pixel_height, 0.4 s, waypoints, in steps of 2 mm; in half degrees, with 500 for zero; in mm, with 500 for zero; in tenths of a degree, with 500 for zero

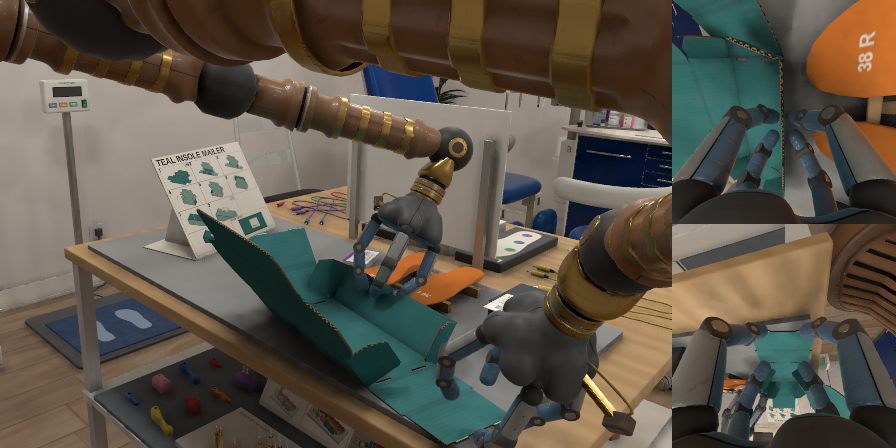R 201 429 664, -28 87 42, -93 -35 12, 71, tips 0 -45 179, 44 0 179, 0 45 179, -44 0 179. L 86 425 1015, -45 84 -29, 11 38 92, 27, tips 0 23 179, 23 0 179, 0 -24 179, -24 0 179. Base. Camera 1308, 1 29 96, 100 -3 0

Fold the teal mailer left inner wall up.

R487405438500500500501t500500500i500500500m500501500r500500500 L376287442500500500484t500492500i491500500m500509500r509500500 B500500500
